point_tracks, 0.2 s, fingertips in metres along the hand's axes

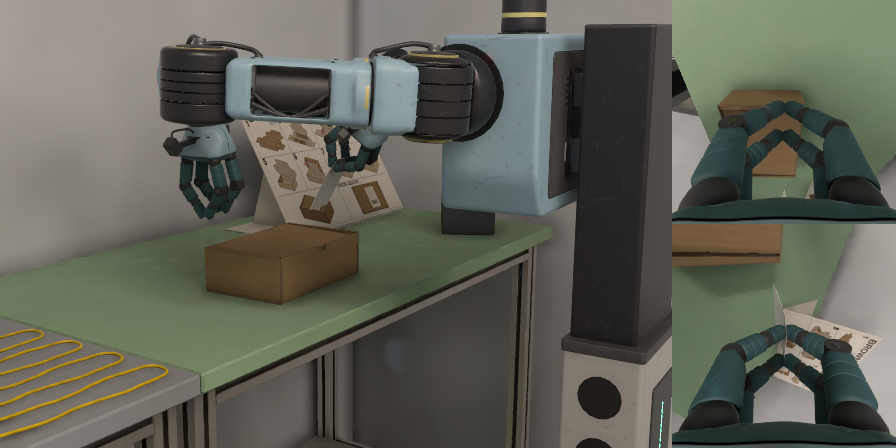R 12 -114 1680, -41 59 70, -70 -69 17, 0, tips 19 -4 129, 19 7 130, -19 5 130, -19 -6 130. L -193 -27 1458, 5 96 28, -85 -11 52, 0, tips 19 7 130, 19 -6 131, -19 -8 130, -19 5 130. Base. Camera 417, 0 -98 -20
0: (370.8, 115.7, 1.596)
1: (345.7, 163.7, 1.678)
2: (338.0, 156.2, 1.681)
3 thumb: (0.019, -0.004, 0.129)
4 index: (0.019, 0.007, 0.130)
5 middle: (-0.019, 0.005, 0.130)
6 ring: (-0.019, -0.006, 0.130)
10: (205.2, 130.7, 1.424)
11: (207.4, 205.4, 1.463)
12: (217.3, 206.6, 1.453)
13 thumb: (0.019, 0.007, 0.130)
14 index: (0.019, -0.006, 0.131)
15 middle: (-0.019, -0.008, 0.130)
16 ring: (-0.019, 0.005, 0.130)
base: (0.000, 0.000, 0.000)

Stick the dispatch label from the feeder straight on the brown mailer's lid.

0: (364.1, 121.2, 1.546)
1: (337.9, 168.0, 1.631)
2: (330.4, 159.8, 1.635)
3 thumb: (0.019, 0.004, 0.125)
4 index: (0.019, -0.010, 0.122)
5 middle: (-0.019, -0.011, 0.120)
6 ring: (-0.019, 0.009, 0.122)
10: (205.1, 130.7, 1.425)
11: (207.3, 205.4, 1.464)
12: (217.2, 206.6, 1.453)
13 thumb: (0.019, 0.006, 0.130)
14 index: (0.019, -0.003, 0.129)
15 middle: (-0.019, -0.004, 0.129)
16 ring: (-0.019, 0.001, 0.129)
